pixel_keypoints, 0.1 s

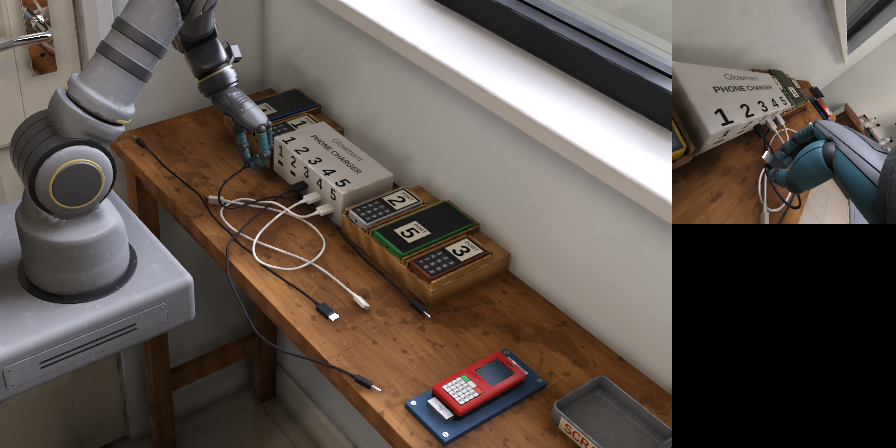R -129 -103 1485, -3 81 58, 78 38 -50, 10, tips 12 28 104, 16 51 105, 3 51 105. Base. Camera 1689, 5 -80 -60

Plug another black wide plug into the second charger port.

R421323509419421507428428510t503522490i500488495m501489495 B500500500
